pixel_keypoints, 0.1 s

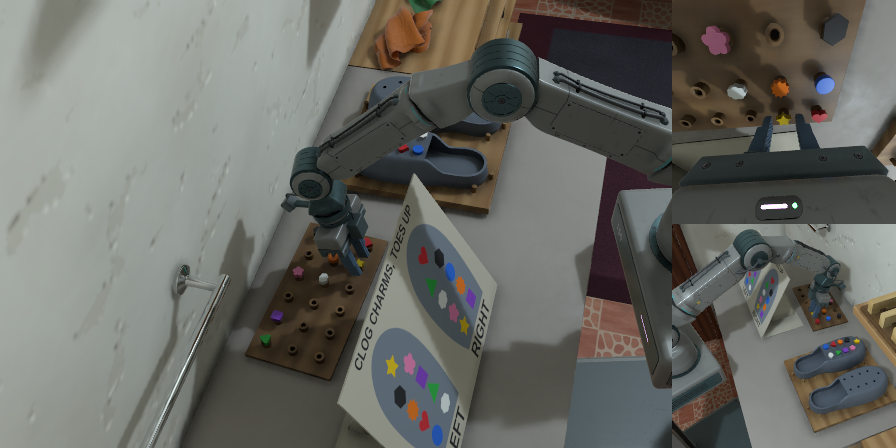R 41 67 1542, 35 67 65, 35 -74 58, 32. Base. Camera 1272, -8 -63 -77

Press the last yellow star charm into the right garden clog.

R498487500517565502525541497 B500500500
